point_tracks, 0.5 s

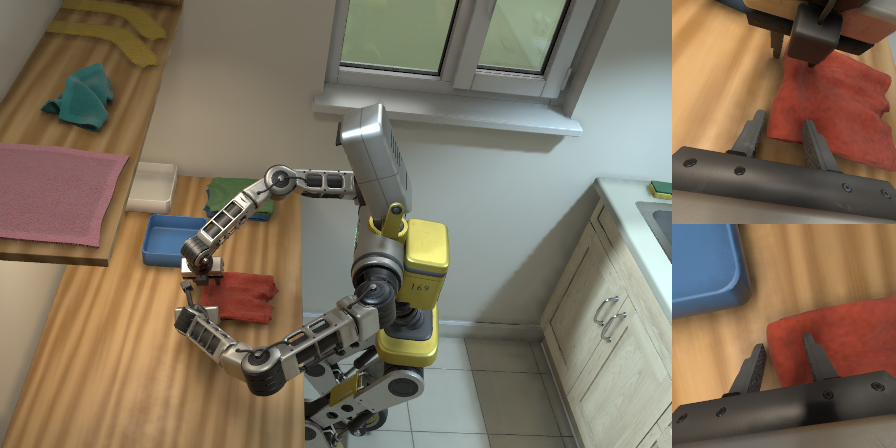R -367 164 1949, -2 45 90, 100 -4 4, 46. L -361 240 1856, -4 2 100, 100 -5 4, 46. Base. Camera 2226, 14 -75 -64
0: (200.2, 263.8, 1.842)
1: (195.4, 280.6, 1.948)
2: (218.6, 279.7, 1.950)
10: (195.2, 316.1, 1.736)
11: (214.8, 310.3, 1.857)
12: (190.6, 311.5, 1.855)
base: (0.000, 0.000, 0.000)

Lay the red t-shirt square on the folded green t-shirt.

0: (200.2, 264.6, 1.843)
1: (195.1, 281.6, 1.949)
2: (218.3, 280.7, 1.952)
10: (195.1, 316.0, 1.740)
11: (214.7, 310.2, 1.861)
12: (190.4, 311.4, 1.858)
